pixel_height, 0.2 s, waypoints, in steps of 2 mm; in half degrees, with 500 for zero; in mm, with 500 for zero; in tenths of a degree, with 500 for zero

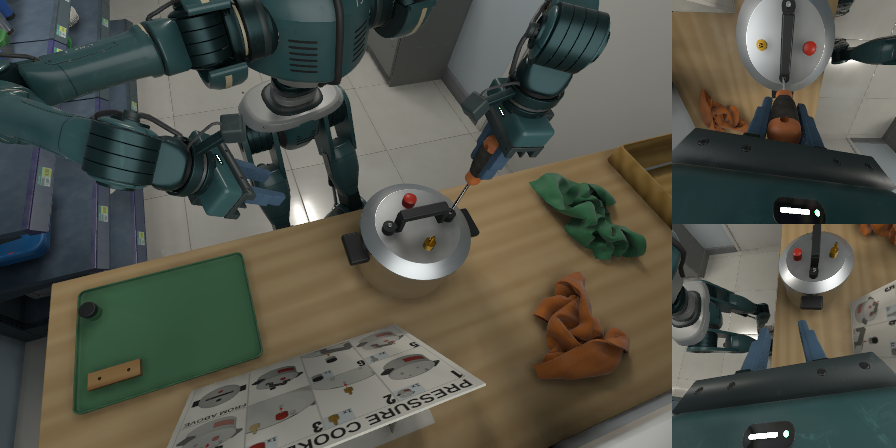R -73 424 317, 60 71 37, 52 1 -85, 39. L 273 410 375, 0 100 0, -11 -1 99, 33. Base. Camera 1552, 6 86 51, 100 -7 0

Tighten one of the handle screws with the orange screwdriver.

R267185564500500500500 L482162570500535500468
